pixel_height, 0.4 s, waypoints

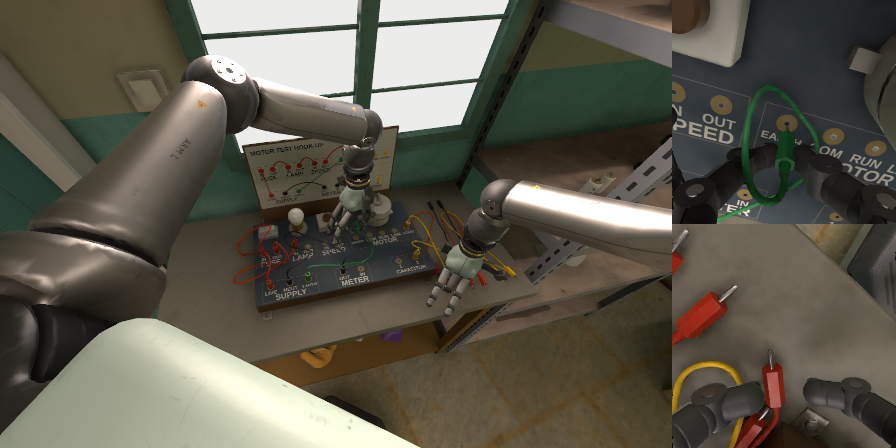R 314 666 347, -4 100 -6, -56 -7 -82, 23, tips 0 -21 129, 23 103 129, 0 19 131, -23 103 129. L 60 597 483, 3 98 -18, 91 5 42, 5, tips 0 13 144, 23 -78 145, 0 -10 147, -23 -79 144. Base. Head 22 50. Camera 684, 0 77 64, 100 0 0

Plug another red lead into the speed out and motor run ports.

R447282005500500500501t500500500i500500500m500500500 L356227086499500500495t500472484i500500500m500540471r500500500 B500500500
